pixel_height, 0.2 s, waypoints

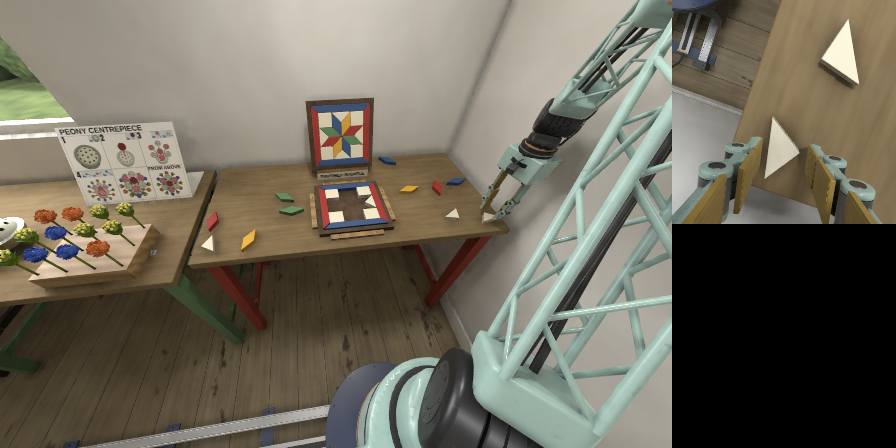R 598 596 613, 0 100 0, -33 0 94, 51. Base. Camera 652, 0 75 67, 100 0 0

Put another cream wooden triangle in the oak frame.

R491208051500500500500 B500500500
